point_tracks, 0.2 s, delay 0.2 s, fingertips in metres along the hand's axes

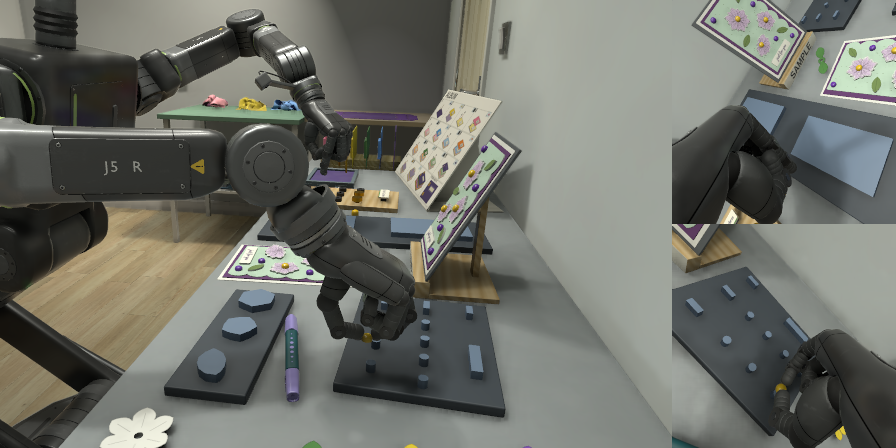R 34 126 511, -3 95 33, 100 0 8, 1, tips 18 35 106, 18 56 108, 7 45 63, -10 43 56, -22 41 51. L -22 -110 979, -3 95 32, -74 -23 63, 0, tips 21 -44 80, 18 -46 124, 7 -44 75, -10 -40 66, -22 -39 60. Base. Camera 325, 3 -95 -32
0: (374.0, 236.2, 0.472)
1: (357.6, 342.7, 0.510)
2: (377.4, 342.4, 0.512)
3 thumb: (0.018, 0.035, 0.106)
4 index: (0.018, 0.056, 0.108)
5 middle: (0.007, 0.045, 0.063)
6 ring: (-0.010, 0.043, 0.056)
7 little: (-0.022, 0.041, 0.051)
10: (325.2, 107.7, 0.940)
11: (320.5, 167.7, 0.985)
12: (327.6, 169.3, 0.972)
13 thumb: (0.021, -0.044, 0.080)
14 index: (0.018, -0.046, 0.124)
15 middle: (0.007, -0.044, 0.075)
16 ring: (-0.010, -0.040, 0.066)
17 little: (-0.022, -0.039, 0.060)
base: (0.000, 0.000, 0.000)

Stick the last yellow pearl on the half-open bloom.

0: (351.0, 192.6, 0.525)
1: (334.4, 290.2, 0.566)
2: (351.4, 289.5, 0.571)
3 thumb: (0.019, 0.040, 0.103)
4 index: (0.020, 0.051, 0.105)
5 middle: (0.007, 0.044, 0.063)
6 ring: (-0.011, 0.044, 0.055)
10: (325.2, 107.7, 0.941)
11: (320.5, 167.7, 0.985)
12: (327.7, 169.3, 0.972)
13 thumb: (0.021, -0.045, 0.081)
14 index: (0.017, -0.048, 0.124)
17 little: (-0.022, -0.038, 0.060)
